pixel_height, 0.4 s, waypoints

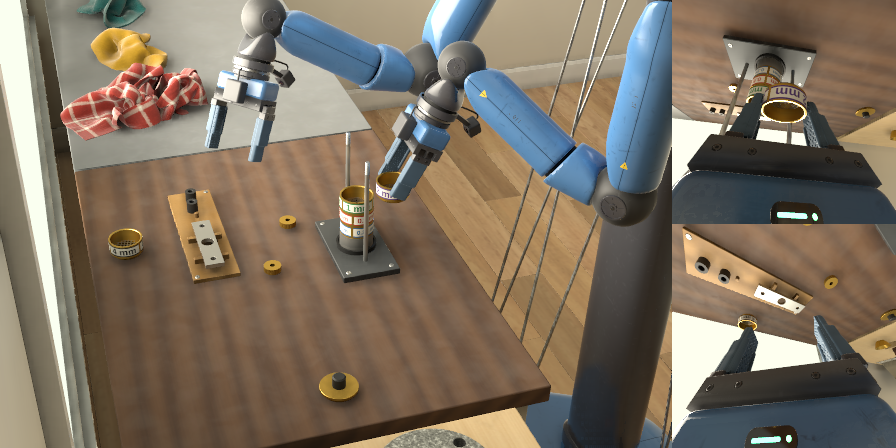R -171 853 1528, -24 89 -38, 85 0 -52, 80. L 98 877 1459, -45 88 -12, 25 -1 -97, 57. Base. Camera 1028, 0 55 83, 100 0 0

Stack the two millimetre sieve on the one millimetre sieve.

R233147174 L365172152501495501490 B500500500
